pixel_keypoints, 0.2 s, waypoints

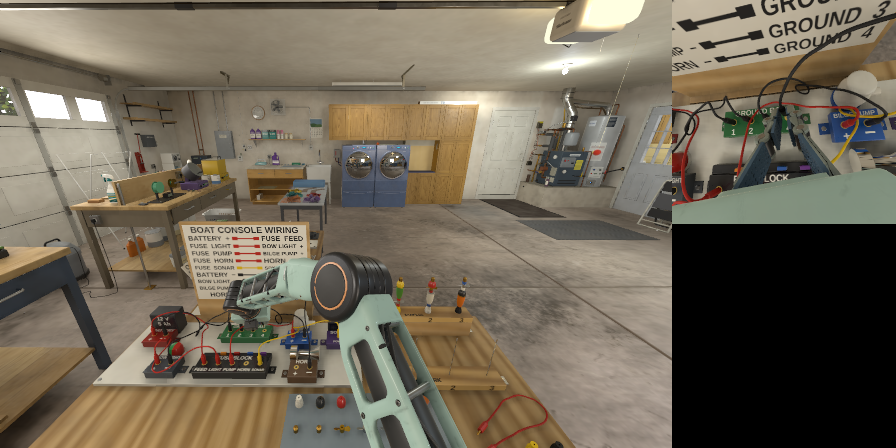R -252 325 813, -8 53 84, 99 -5 13, 11. Base. Camera 681, 0 -94 -34

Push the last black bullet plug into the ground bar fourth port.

R418631501423642502429642500
